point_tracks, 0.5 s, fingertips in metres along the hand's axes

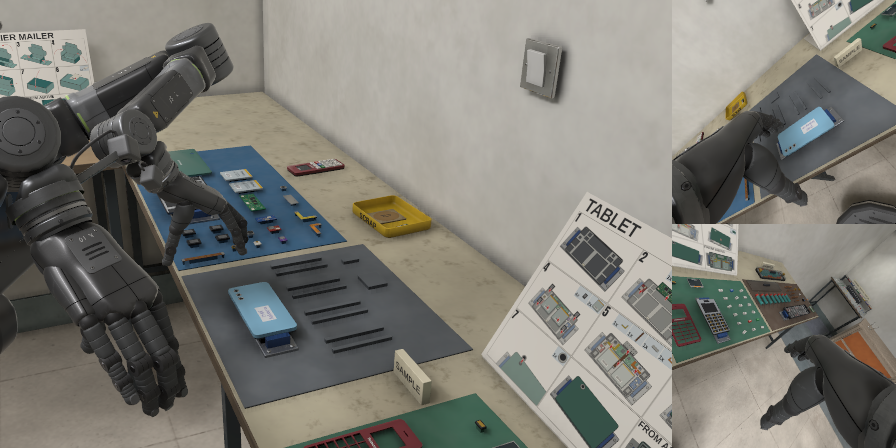R -192 130 650, -3 91 42, 82 26 -52, 96, tips 15 -12 123, 21 106 124, 4 106 125, -13 107 122, -28 104 102. L -207 45 1109, -2 91 42, -91 15 -38, 96, tips 15 12 123, 21 -105 124, 4 -106 125, -12 -106 122, -28 -105 102. Base. Camera 647, 2 -91 -42
0: (115.1, 248.2, 0.600)
1: (89.4, 341.4, 0.680)
2: (172.1, 387.1, 0.620)
3 thumb: (0.015, -0.012, 0.123)
4 index: (0.021, 0.106, 0.124)
5 middle: (0.004, 0.106, 0.125)
6 ring: (-0.013, 0.107, 0.122)
7 little: (-0.028, 0.104, 0.102)
10: (200.3, 181.0, 1.059)
11: (167.9, 257.7, 1.087)
12: (239.9, 245.7, 1.130)
13 thumb: (0.015, 0.012, 0.123)
14 index: (0.021, -0.105, 0.124)
15 middle: (0.004, -0.106, 0.125)
16 ring: (-0.012, -0.106, 0.122)
17 little: (-0.028, -0.105, 0.102)
base: (0.000, 0.000, 0.000)

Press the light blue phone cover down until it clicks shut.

done
